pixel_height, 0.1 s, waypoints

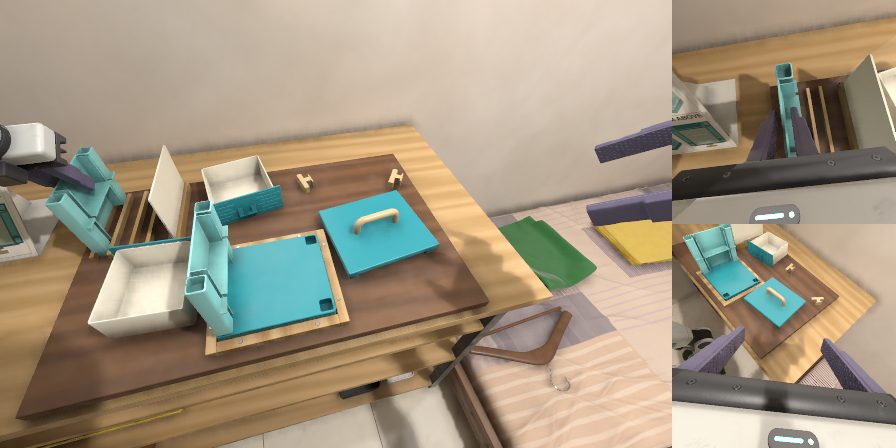R 323 221 274, -58 71 40, 56 0 83, 128. L -482 351 420, -13 85 51, 97 0 24, 23. Base. Camera 486, 0 74 67, 100 0 0

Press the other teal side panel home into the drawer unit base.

R606178265 L081188122501501499499
